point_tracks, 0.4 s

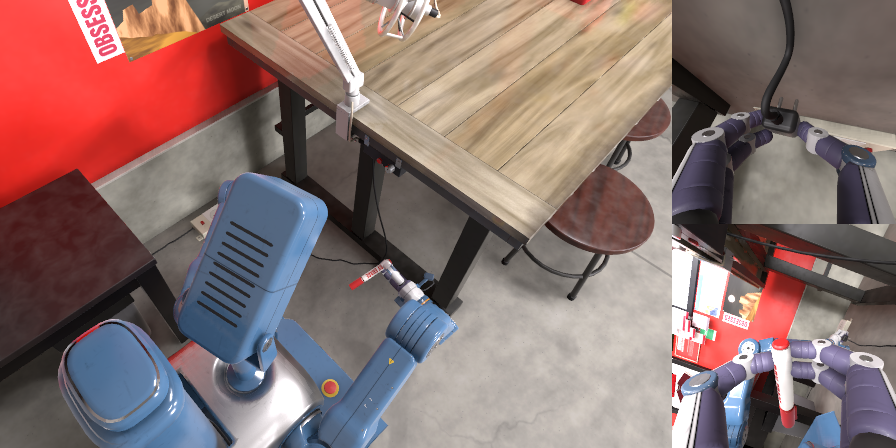R 132 110 1250, -63 -70 35, 20 29 94, 11, tips 0 -16 129, 12 12 129, -12 12 129. L -274 -12 1731, -32 -18 93, -81 57 -17, 27, tips 0 22 144, 12 -26 147, -12 -20 146. Camera 1491, 3 -58 -81
0: (410.1, 293.5, 1.209)
1: (380.7, 260.5, 1.236)
2: (381.8, 262.8, 1.265)
3: (0.000, -0.016, 0.129)
4: (0.012, 0.012, 0.129)
5: (-0.012, 0.012, 0.129)
10: (271.0, 225.6, 1.620)
11: (260.5, 223.3, 1.727)
12: (270.5, 216.5, 1.735)
13: (0.000, 0.022, 0.144)
14: (0.012, -0.026, 0.147)
15: (-0.012, -0.020, 0.146)

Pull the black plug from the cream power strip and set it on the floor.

0: (410.1, 293.5, 1.209)
1: (380.9, 260.9, 1.241)
2: (381.6, 262.4, 1.260)
3: (0.000, 0.003, 0.116)
4: (0.012, -0.004, 0.119)
5: (-0.012, -0.004, 0.119)
10: (281.0, 244.3, 1.586)
11: (271.0, 241.2, 1.695)
12: (277.7, 236.1, 1.701)
13: (0.000, -0.014, 0.124)
14: (0.012, 0.008, 0.132)
15: (-0.012, 0.009, 0.133)
